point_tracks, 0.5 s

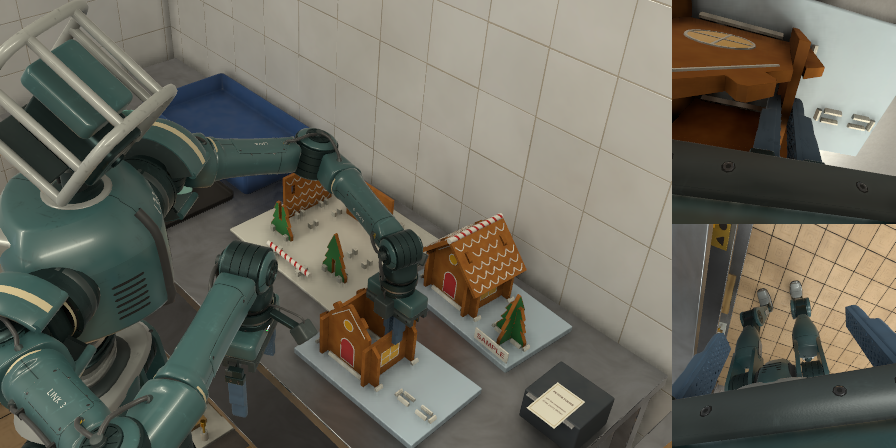R -118 220 1172, -2 79 61, -26 59 -77, 110. L 109 210 1539, -2 79 61, 69 45 -57, 8. Base. Camera 2061, 2 -79 -61
0: (249.9, 315.6, 1.099)
1: (267.9, 344.1, 1.222)
2: (237.7, 409.9, 1.122)
10: (396.8, 286.5, 1.466)
11: (397.9, 337.5, 1.531)
12: (387.3, 329.7, 1.547)
base: (0.000, 0.000, 0.000)

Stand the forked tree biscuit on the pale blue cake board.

10: (396.8, 286.5, 1.466)
11: (399.7, 338.8, 1.529)
12: (385.6, 328.5, 1.549)
